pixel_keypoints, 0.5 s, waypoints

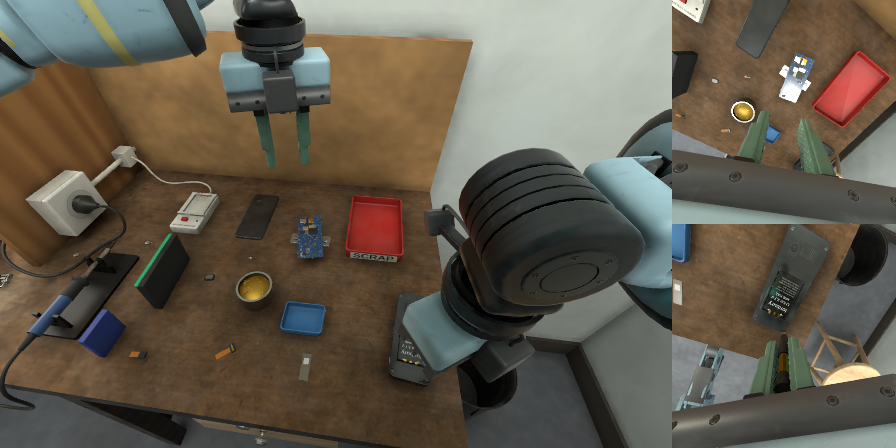R 115 148 321, -1 70 71, 91 -29 30, 12. L -65 -92 394, 0 71 70, 98 -15 16, 32. Base. Head 8 45. Camera 409, 0 -71 -71

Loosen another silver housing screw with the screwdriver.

R644605480603708478607683488 L438248501470393500431400500
